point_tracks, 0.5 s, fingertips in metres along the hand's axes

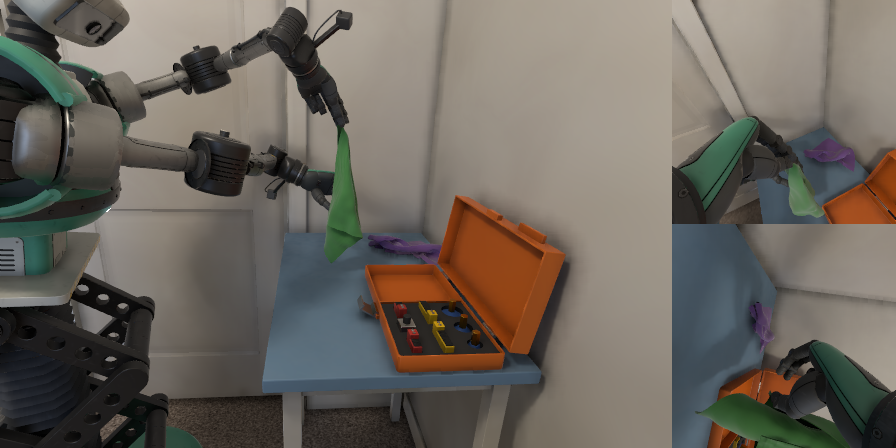R 20 -31 955, 59 73 -35, 68 -21 70, 25, tips 15 27 124, 24 66 125, 6 67 126, -10 40 66, -21 39 60. L 11 -231 822, 43 82 38, 1 42 -91, 0, tips 14 -43 125, 24 -47 125, 6 -52 126, -10 -43 56, -22 -42 50. Base. Camera 1175, 3 -95 -31
0: (316.4, 178.9, 0.997)
1: (337.1, 212.6, 0.939)
2: (348.6, 209.3, 0.970)
3 thumb: (0.015, 0.027, 0.124)
4 index: (0.024, 0.066, 0.125)
5 middle: (0.006, 0.067, 0.126)
6 ring: (-0.010, 0.040, 0.066)
7 little: (-0.021, 0.039, 0.060)
10: (315.4, 66.3, 0.776)
11: (340.1, 119.9, 0.813)
12: (339.9, 118.4, 0.832)
13 thumb: (0.014, -0.043, 0.125)
14 index: (0.024, -0.047, 0.125)
15 middle: (0.006, -0.052, 0.126)
16 ring: (-0.010, -0.043, 0.056)
17 little: (-0.022, -0.042, 0.050)
base: (0.000, 0.000, 0.000)

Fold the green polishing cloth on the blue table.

0: (316.3, 179.1, 0.997)
1: (337.0, 212.8, 0.939)
2: (348.6, 209.5, 0.970)
6 ring: (-0.011, 0.040, 0.066)
10: (319.9, 65.9, 0.761)
11: (344.8, 120.5, 0.798)
12: (344.5, 119.0, 0.816)
13 thumb: (0.016, -0.055, 0.121)
14 index: (0.022, -0.042, 0.123)
15 middle: (0.006, -0.045, 0.123)
16 ring: (-0.010, -0.044, 0.055)
17 little: (-0.021, -0.041, 0.051)
